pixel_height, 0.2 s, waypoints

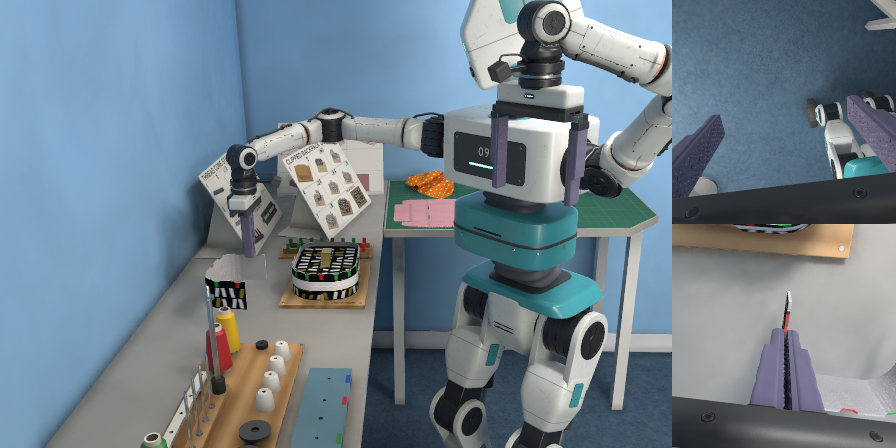R -257 664 1668, -1 100 0, -18 0 -98, 3. L 306 327 1050, 0 100 0, -62 0 78, 128. Base. Camera 790, -1 34 94, 100 4 0

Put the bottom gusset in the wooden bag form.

R259236170500517499497 L533187463 B500500500
